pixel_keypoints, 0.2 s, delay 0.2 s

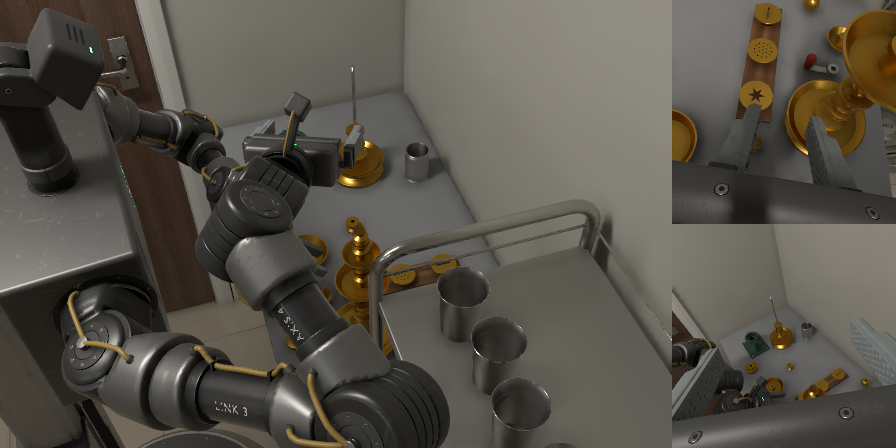R -31 -122 1030, 22 -45 86, 98 8 -20, 110. L -35 74 1531, 75 33 57, 18 72 -67, 40. Base. Camera 2112, -5 -67 -74

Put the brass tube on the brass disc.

R451413500 L419585451474630453468593454 B500500500
